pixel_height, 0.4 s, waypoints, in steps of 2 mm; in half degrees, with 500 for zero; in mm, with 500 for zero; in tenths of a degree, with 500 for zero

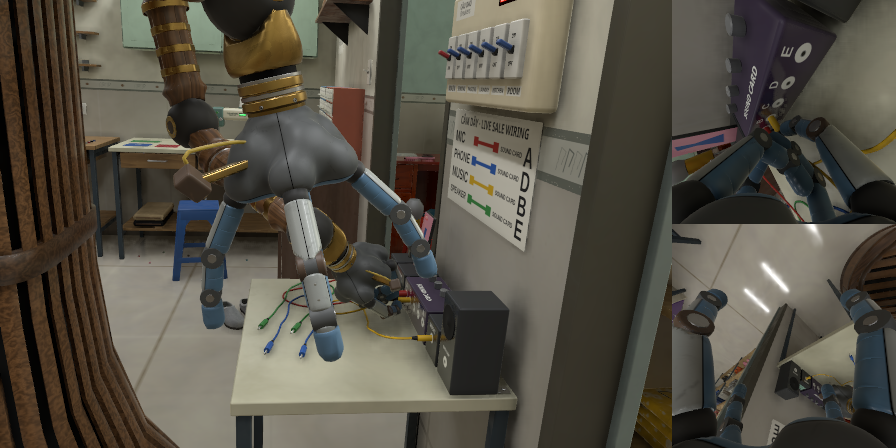R -8 200 488, 25 97 3, -10 0 100, 195, tips 0 -110 179, 109 0 179, 0 109 179, -109 0 179. L 142 431 989, 62 64 44, 8 51 -86, 0, tips 0 6 174, -27 0 110, -1 -14 169, 15 0 140. Base. Camera 1248, 1 26 96, 100 -4 0

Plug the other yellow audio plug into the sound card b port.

R319287524t500500500i500500500m500500500r500500500 L395299410500500499499t500484488i501500503m501516490r507500488 B500500500
